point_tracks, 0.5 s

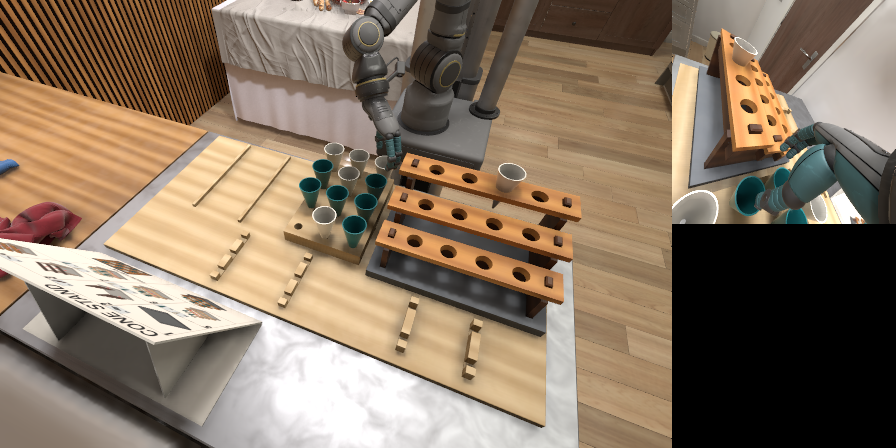R 103 -144 699, 6 63 77, 29 73 -62, 57, tips 13 4 105, 18 74 105, 3 74 105. Base. Camera 636, 1 -64 -77
0: (388.4, 100.8, 0.606)
1: (377.9, 142.7, 0.723)
2: (392.3, 165.2, 0.675)
3: (0.013, 0.004, 0.105)
4: (0.018, 0.074, 0.105)
5: (0.003, 0.074, 0.105)
base: (0.000, 0.000, 0.000)

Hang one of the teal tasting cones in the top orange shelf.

0: (382.0, 122.9, 0.649)
1: (369.2, 159.4, 0.765)
2: (382.6, 182.0, 0.717)
3: (0.013, 0.003, 0.105)
4: (0.018, 0.075, 0.105)
